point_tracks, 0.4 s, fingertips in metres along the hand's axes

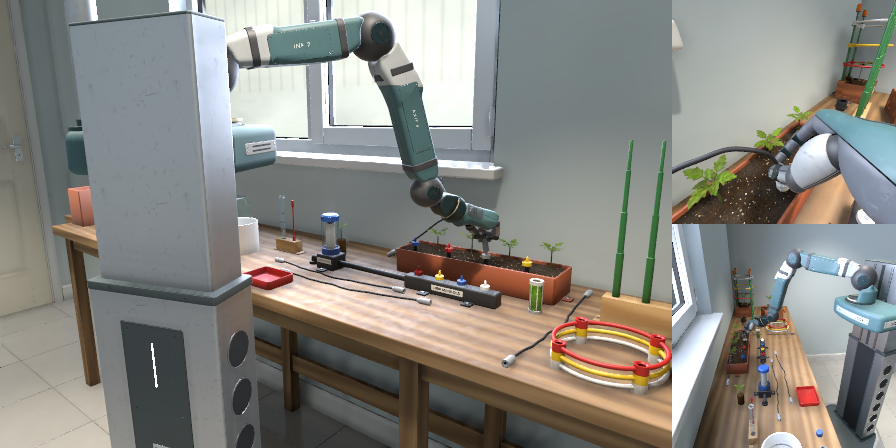R 375 36 1299, 29 59 75, 93 1 -36, 0, tips 15 37 123, 16 56 124, 6 44 69. Base. Camera 459, -2 -98 -22
0: (480.1, 207.8, 1.209)
1: (479.7, 237.1, 1.303)
2: (487.9, 237.3, 1.296)
3 thumb: (0.015, 0.037, 0.123)
4 index: (0.016, 0.056, 0.124)
5 middle: (0.006, 0.044, 0.069)
base: (0.000, 0.000, 0.000)

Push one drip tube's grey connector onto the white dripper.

0: (480.6, 207.8, 1.207)
1: (480.1, 237.2, 1.301)
2: (488.5, 237.3, 1.293)
3 thumb: (0.018, 0.061, 0.113)
4 index: (0.020, 0.034, 0.114)
5 middle: (0.006, 0.044, 0.065)
base: (0.000, 0.000, -0.001)
